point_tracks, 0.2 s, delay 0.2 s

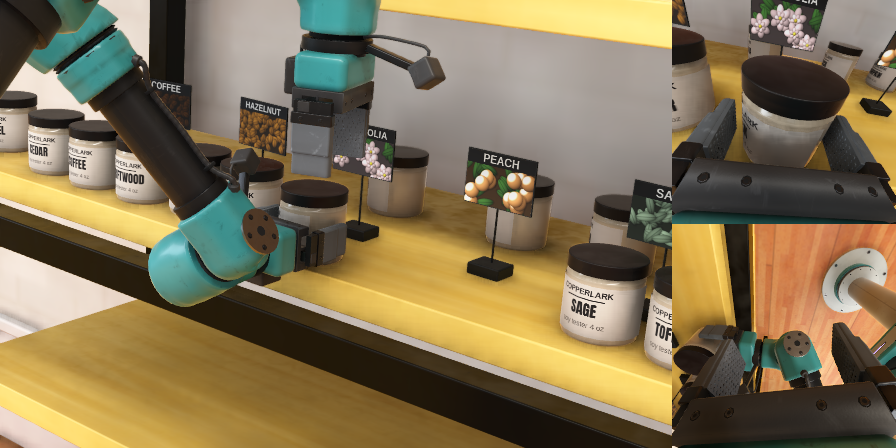R -6 -71 1081, -6 96 28, -34 24 -91, 94. L -40 8 1329, 61 -19 77, 79 23 -57, 94. Camera 425, 7 -96 -28
0: (337.0, 32.0, 1.047)
1: (347.8, 142.7, 1.132)
2: (308.8, 163.2, 1.029)
10: (236.9, 249.4, 1.237)
11: (339.5, 240.1, 1.297)
12: (268.1, 218.8, 1.362)

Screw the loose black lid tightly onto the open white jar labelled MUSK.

10: (202.7, 252.6, 1.191)
11: (310.7, 242.9, 1.251)
12: (238.3, 220.7, 1.316)
